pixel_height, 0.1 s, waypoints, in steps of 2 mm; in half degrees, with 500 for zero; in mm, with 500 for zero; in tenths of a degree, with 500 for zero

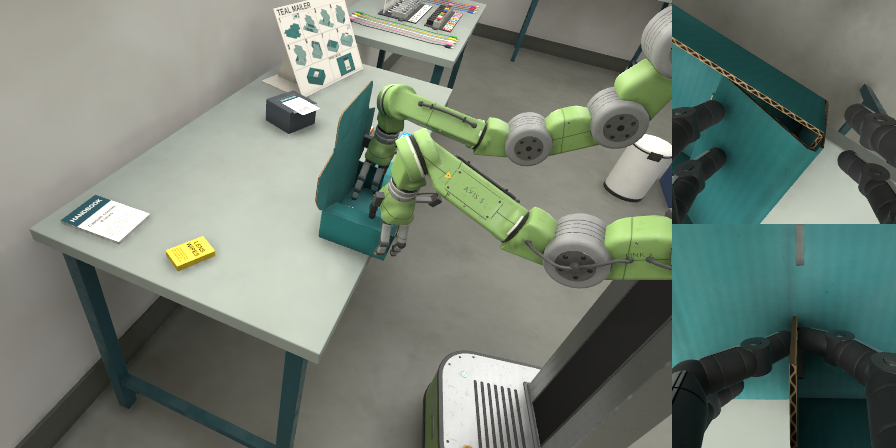R 190 688 994, -5 99 9, -38 7 -92, 0, tips 18 1 139, 18 14 144, -18 76 147, -18 -38 146. L 193 641 736, -3 97 25, 10 25 -96, 79, tips 18 48 147, 18 -47 147, -18 -50 147, -18 48 147. Base. Camera 1506, 9 65 76, 99 -13 0

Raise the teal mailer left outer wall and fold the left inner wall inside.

R371189398505501494500t500509494i500486495m500496501r500499500 L379233431495512500492t500496500i500504500m500499500r500496500 B500500500
